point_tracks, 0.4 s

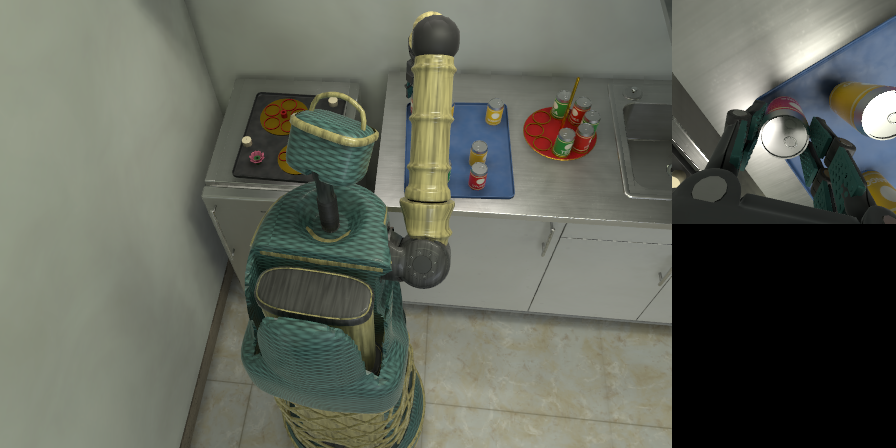R 285 -440 2080, 8 54 84, 61 64 -47, 51. Base. Camera 1602, -8 -55 -83
0: (419.2, 68.5, 1.980)
1: (411.0, 89.4, 2.097)
2: (424.9, 100.4, 2.064)
base: (0.000, 0.000, 0.000)

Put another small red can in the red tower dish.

0: (419.9, 54.7, 1.931)
1: (412.4, 77.6, 2.046)
2: (424.7, 87.2, 2.018)
